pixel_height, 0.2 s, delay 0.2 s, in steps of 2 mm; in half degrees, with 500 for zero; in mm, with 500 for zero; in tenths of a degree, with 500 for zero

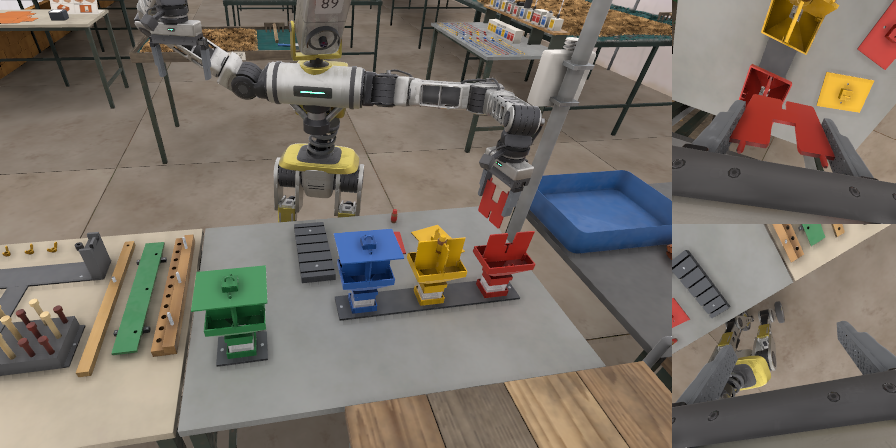R -379 334 1047, 0 100 0, -99 0 12, 110. L 403 544 806, -1 100 1, -36 -1 93, 81. Base. Camera 1651, 2 61 79, 100 -3 0

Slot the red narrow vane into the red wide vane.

R184072658500500500500 L517215537500523499490 B500500500
